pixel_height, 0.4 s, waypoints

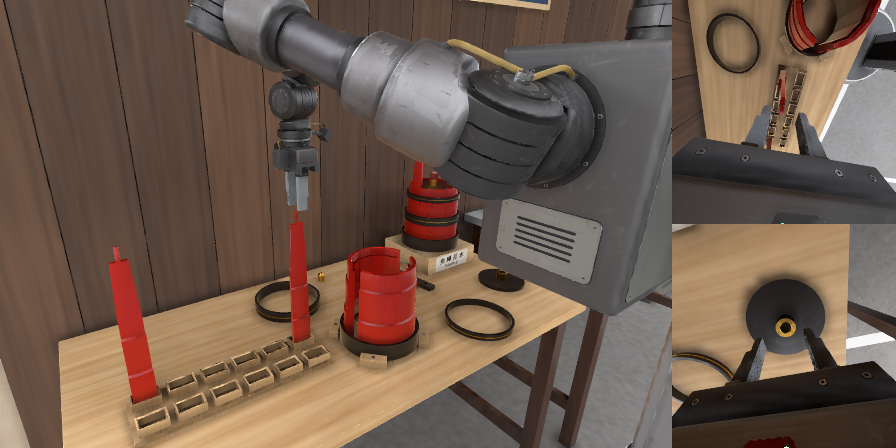R 522 554 1176, 0 100 0, 84 0 55, 54. L -83 261 847, 0 100 0, 53 0 -85, 35. Base. Camera 631, 0 35 94, 100 0 0

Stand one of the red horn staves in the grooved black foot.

R503259076 L296233295501497501500
